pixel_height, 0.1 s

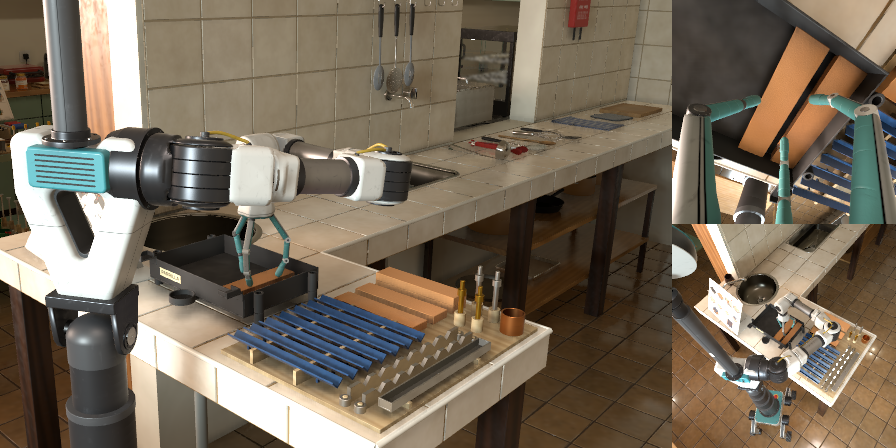R -170 666 1668, 0 100 0, 73 0 -69, 84, tips 0 -47 200, 42 25 200, -42 25 200. Base. Camera 743, 1 31 95, 100 -2 0

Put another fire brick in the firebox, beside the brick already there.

R265253126500514500503t500497500i500500500m499500500 B500500500
